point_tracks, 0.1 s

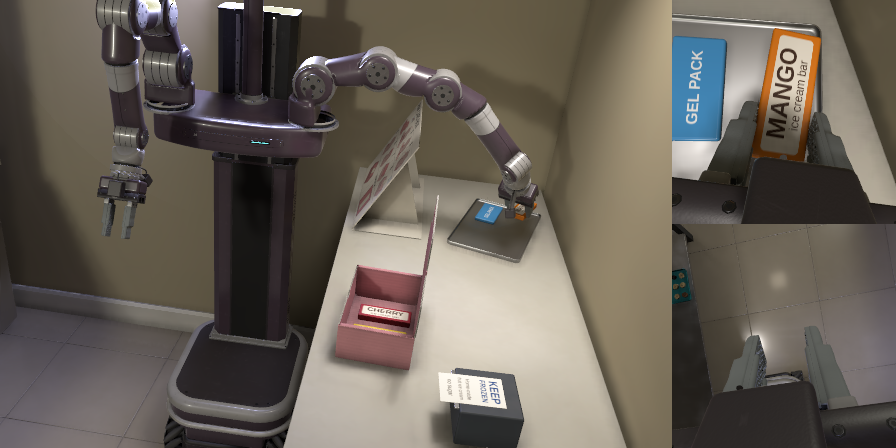R -499 19 1524, -14 99 -3, -99 -14 9, 35. L 517 -43 1886, 28 46 84, 83 32 -45, 44. Base. Camera 1667, 8 -88 -46
0: (123.3, 179.2, 1.528)
1: (126.9, 233.1, 1.522)
2: (103.6, 229.7, 1.526)
10: (516.7, 186.1, 1.785)
11: (530.1, 211.2, 1.872)
12: (508.2, 204.1, 1.901)
base: (0.000, 0.000, 0.000)

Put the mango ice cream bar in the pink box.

0: (122.9, 179.2, 1.528)
1: (126.7, 233.1, 1.522)
2: (103.4, 229.7, 1.526)
10: (507.0, 184.7, 1.751)
11: (518.3, 213.4, 1.835)
12: (498.9, 205.0, 1.863)
